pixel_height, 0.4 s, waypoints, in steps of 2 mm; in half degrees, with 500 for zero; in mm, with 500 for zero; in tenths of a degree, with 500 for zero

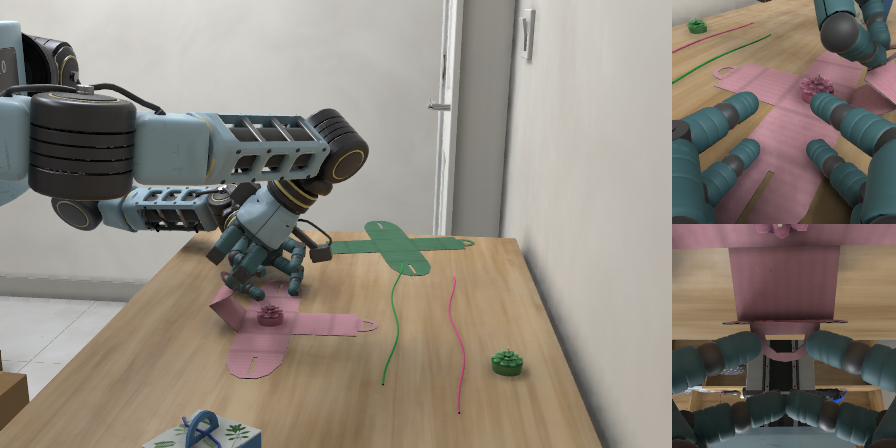R -147 325 902, -65 76 5, -7 0 -100, 23, tips 19 -19 109, 19 20 110, -19 8 103, -19 -6 103. L -79 360 983, 38 21 -90, -92 0 -39, 32, tips 19 24 131, 19 -24 131, -19 -25 132, -19 24 131. Base. Camera 1237, 0 27 96, 100 -1 0

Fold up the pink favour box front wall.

R215275456500500500485t500506496i500490494m500504502r500495503 L274280438500500501501t500500500i500500500m500504499r500502500 B500500500
